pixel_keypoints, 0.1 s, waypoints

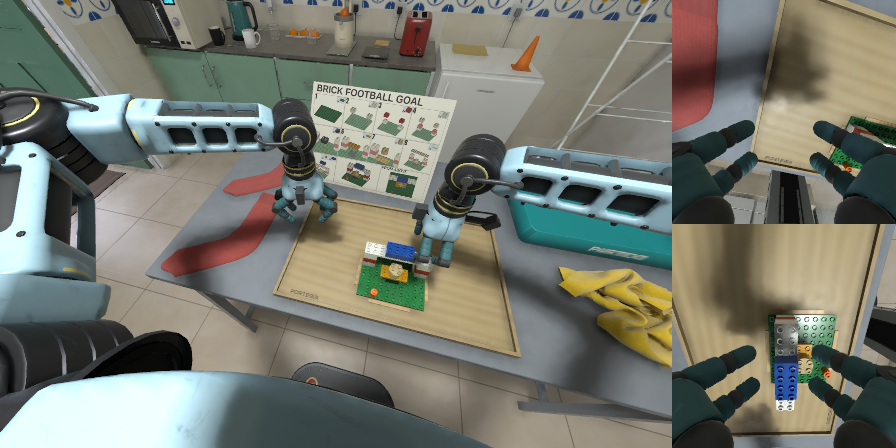R 196 52 494, -1 62 79, -24 76 -60, 50, tips 19 -33 116, 19 33 117, -19 33 116, -19 -33 116. L -67 -20 532, 0 61 80, 100 -1 0, 54, tips 19 35 118, 19 -35 118, -19 -35 118, -19 35 117. Base. Camera 546, 0 -61 -79

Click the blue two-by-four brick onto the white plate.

R661485460627519473631563460t500499501i500502501m500502501r500498501 L465428502489486500455486500t500500500i500500500m500500500r500500500 B500500500
